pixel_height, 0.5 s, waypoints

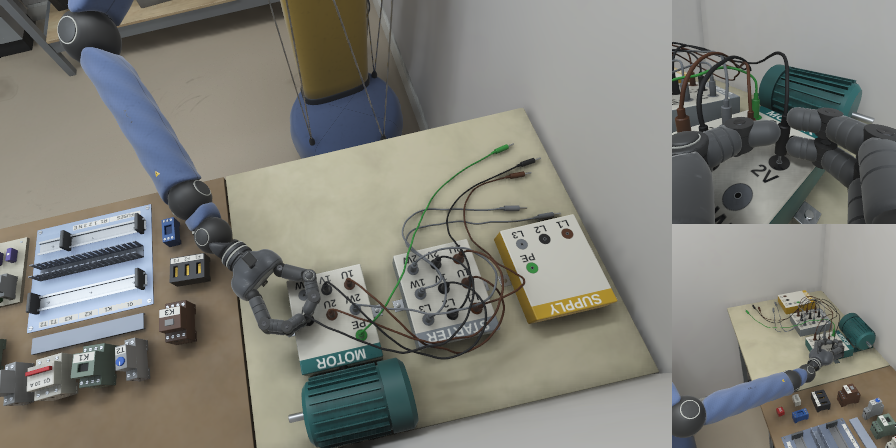R -123 757 132, 76 5 -65, -65 -6 -76, 5, tips 0 -15 159, 15 12 160, -15 13 161. Camera 846, -8 92 39, 100 9 0

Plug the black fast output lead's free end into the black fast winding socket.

R306317083500500498495t500505497i500496498m500495498
